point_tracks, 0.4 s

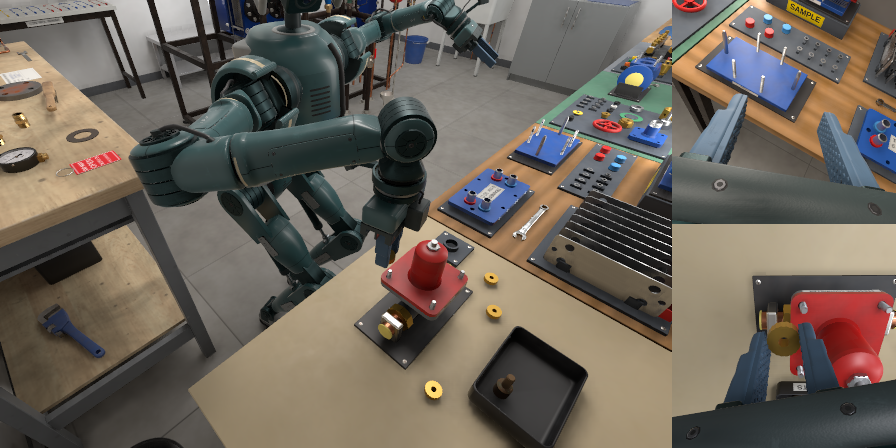R 81 45 542, 0 74 67, 54 -56 63, 25. L 455 -482 1000, 75 65 11, -42 61 -67, 60. Base. Camera 1354, 1 -74 -67
0: (395.6, 190.0, 0.461)
1: (379.9, 260.3, 0.528)
2: (392.6, 242.6, 0.556)
10: (461.6, 28.6, 0.987)
11: (489.2, 61.9, 0.973)
12: (492.5, 54.0, 1.027)
base: (0.000, 0.000, 0.000)

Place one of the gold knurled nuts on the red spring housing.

0: (403.1, 188.3, 0.481)
1: (393.1, 252.1, 0.554)
2: (392.8, 243.3, 0.569)
10: (461.6, 28.6, 0.986)
11: (489.2, 61.9, 0.973)
12: (492.5, 54.0, 1.027)
